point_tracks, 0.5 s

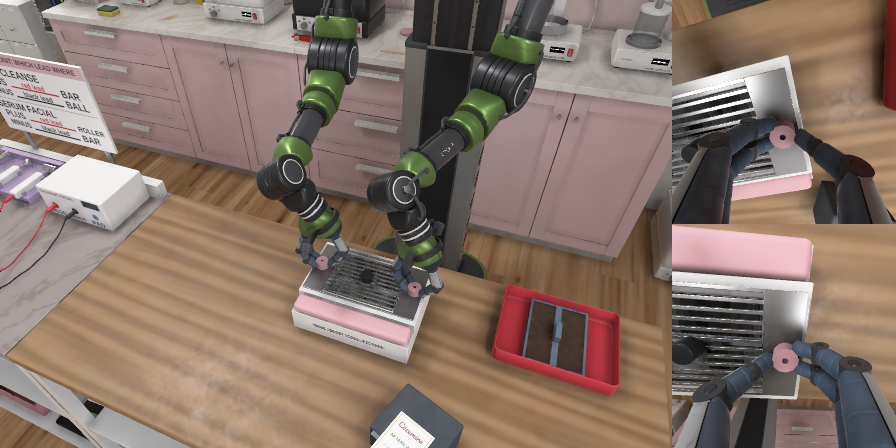R -29 81 1054, 3 72 70, -97 -14 19, 18, tips 0 -19 144, 12 17 145, -12 16 145. L 165 131 986, 4 71 70, 75 45 -49, 18, tips 0 18 145, 12 -16 146, -12 -17 146. Base. Camera 887, -5 -73 -69
0: (318.9, 220.5, 0.970)
1: (330.2, 260.5, 1.050)
2: (313.8, 257.9, 1.058)
3: (0.000, -0.019, 0.144)
4: (0.012, 0.017, 0.145)
5: (-0.012, 0.016, 0.145)
10: (419.2, 247.3, 0.902)
11: (421.8, 290.7, 0.977)
12: (406.9, 281.4, 0.995)
13: (0.000, 0.018, 0.145)
14: (0.012, -0.016, 0.146)
15: (-0.012, -0.017, 0.146)
base: (0.000, 0.000, 0.000)

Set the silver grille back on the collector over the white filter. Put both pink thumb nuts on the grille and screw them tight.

0: (318.6, 220.4, 0.970)
1: (325.4, 262.7, 1.045)
2: (319.4, 256.7, 1.059)
3: (0.000, -0.003, 0.138)
4: (0.012, 0.005, 0.141)
5: (-0.012, 0.005, 0.142)
10: (418.5, 246.7, 0.902)
11: (415.7, 290.6, 0.977)
12: (412.7, 282.1, 0.993)
13: (0.000, 0.002, 0.138)
14: (0.012, -0.003, 0.141)
15: (-0.012, -0.003, 0.141)
